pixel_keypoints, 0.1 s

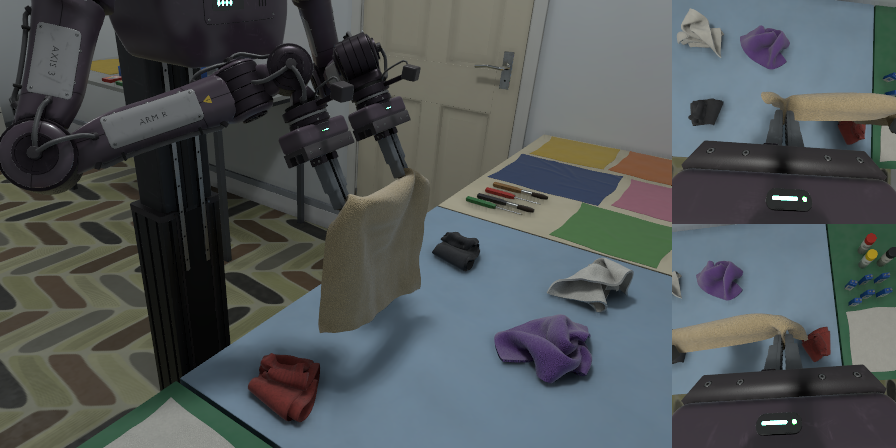R 7 -37 840, 37 92 11, -61 34 -71, 4. L 112 -96 966, 38 92 12, -61 34 -72, 4. Base. Camera 1425, 2 -90 -45

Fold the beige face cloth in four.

R474353500507459498500465502 L537321500560419502565415498 B500500500
